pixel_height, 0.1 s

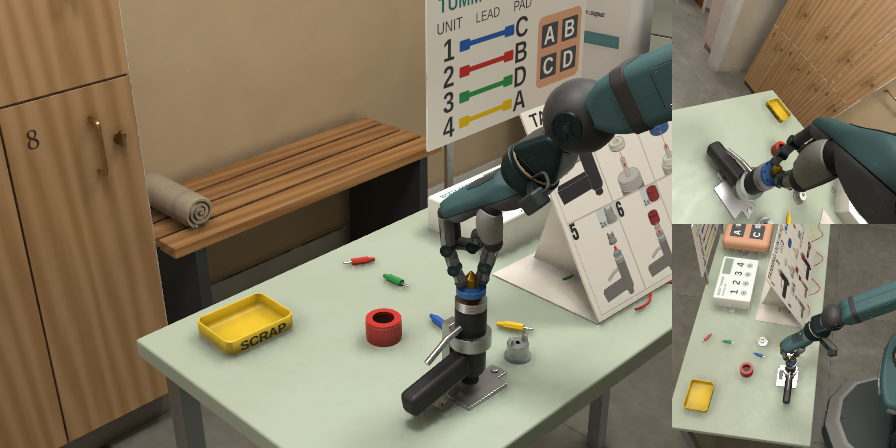R 129 543 960, 0 100 0, -81 0 59, 0, tips 6 37 125, 24 55 126, 7 44 70. Camera 704, -2 44 90, 100 5 0

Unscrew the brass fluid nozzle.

R470274160t495498500i505503499m500500500
